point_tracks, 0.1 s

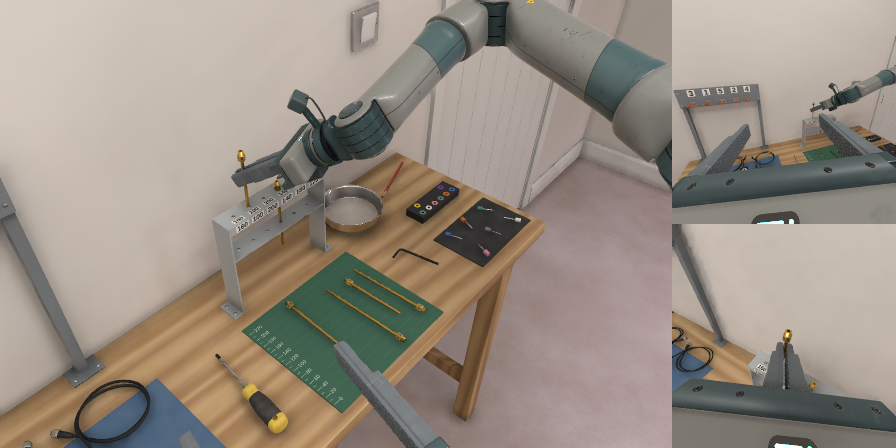R -162 -82 997, -79 22 58, 35 -61 71, 5. L -49 144 458, -51 -46 73, 84 -43 32, 128. Camera 872, -1 -76 -65
0: (293.0, 155.8, 0.928)
1: (238.3, 179.6, 0.989)
2: (244.8, 171.8, 1.006)
10: (354.4, 530.9, 0.371)
11: (350.7, 356.5, 0.482)
12: (187.6, 455.6, 0.434)

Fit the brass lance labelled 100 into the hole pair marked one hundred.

0: (293.7, 158.1, 0.931)
1: (239.7, 181.0, 0.993)
2: (245.0, 174.6, 1.007)
10: (354.6, 531.0, 0.371)
11: (350.9, 356.6, 0.482)
12: (187.8, 455.6, 0.433)
